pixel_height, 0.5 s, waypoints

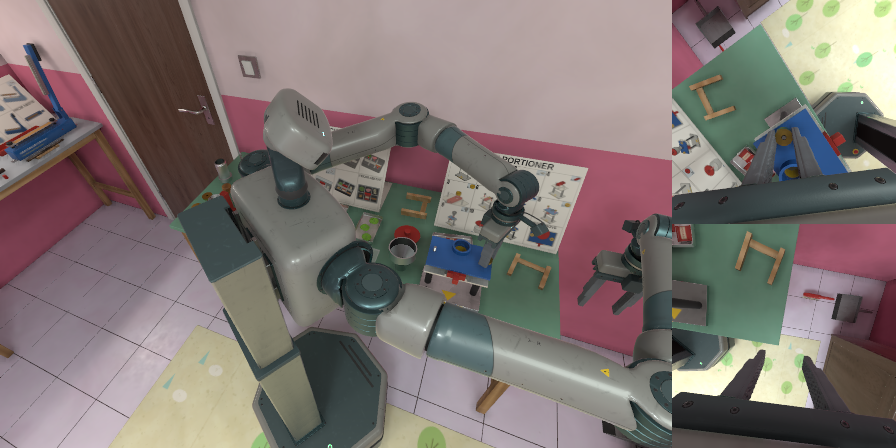R 597 790 432, 0 100 0, 93 0 -36, 63. L 373 792 586, 0 100 0, -73 0 -68, 27. Base. Camera 987, -5 73 69, 100 7 0

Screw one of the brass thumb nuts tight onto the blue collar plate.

R598303197 L486258194500650500473 B500500500
